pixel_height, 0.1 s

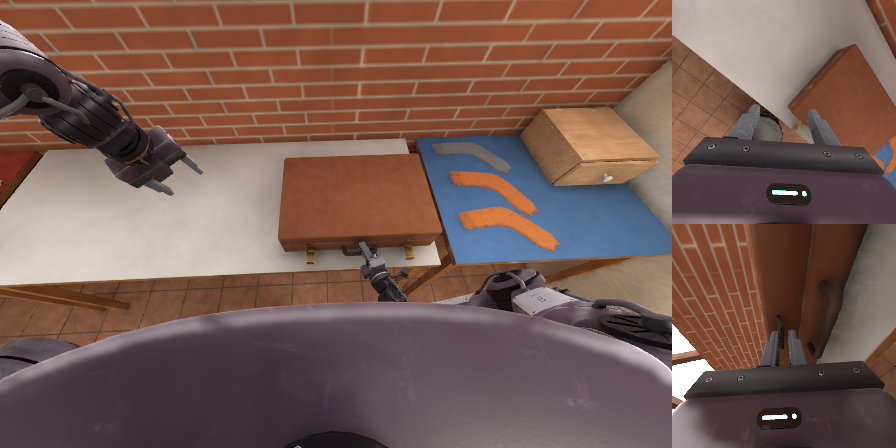R 97 744 317, -34 25 91, 9 97 -23, 12. L -352 399 337, 0 96 27, 75 -17 64, 69. Base. Camera 847, 0 88 48, 100 0 0

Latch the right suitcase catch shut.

R367253102500500500519 L181179449 B500500500
